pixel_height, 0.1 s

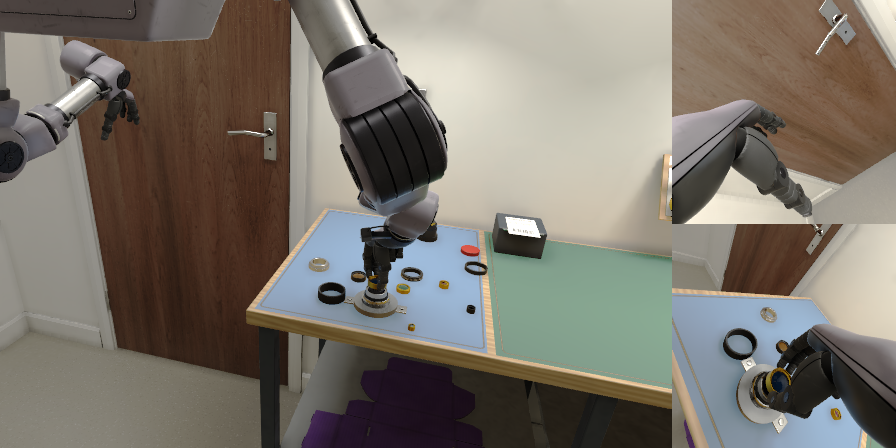R 107 478 825, 1 100 0, -26 0 96, 34, tips 16 21 124, 22 69 125, 5 70 126, -12 43 56, -28 40 51. L -545 274 1187, -25 94 24, -23 18 -96, 96, tips 15 12 123, 26 -105 124, 5 -106 125, -16 -106 122, -40 -102 103. Base. Camera 544, 2 40 92, 100 -5 0

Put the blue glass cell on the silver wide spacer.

R375279063502501496485t500507499i500497499m500495498r500500500l500500500 L118126271 B500500500
